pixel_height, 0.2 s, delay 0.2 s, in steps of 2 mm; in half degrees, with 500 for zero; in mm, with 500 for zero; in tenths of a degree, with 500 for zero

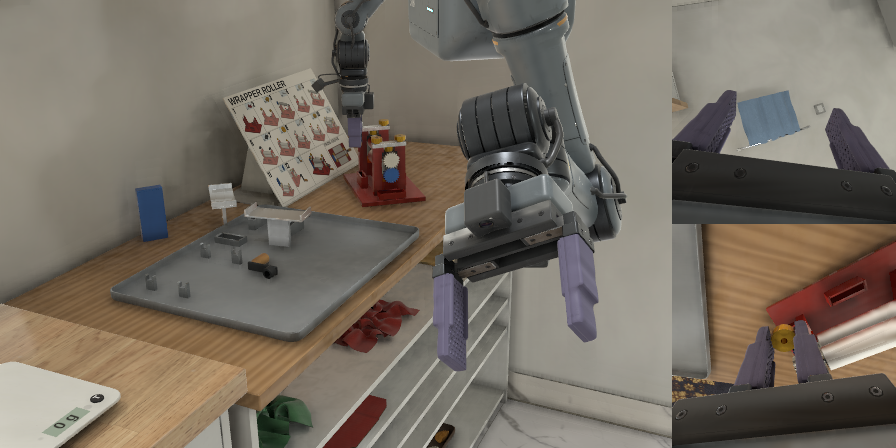R 27 490 1854, 0 100 0, 12 0 99, 24. L 120 292 524, -11 54 -83, 81 -44 -39, 94. Base. Camera 1499, -1 35 94, 100 4 0

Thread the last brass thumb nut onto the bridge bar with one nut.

R357122513500492500476 L513334604500500500500 B500500500
